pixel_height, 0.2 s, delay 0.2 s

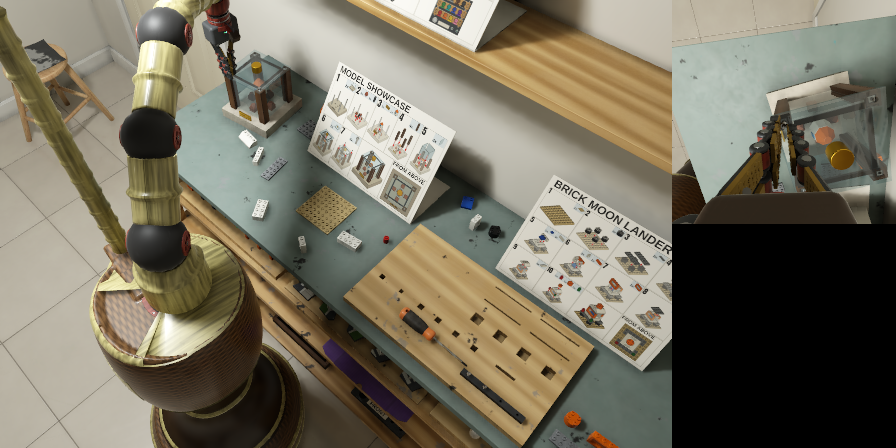R -340 1110 1395, 1 100 0, 75 0 66, 8. Base. Camera 1298, -1 81 59, 100 1 0

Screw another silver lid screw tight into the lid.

R226069188500614501492 B500500500
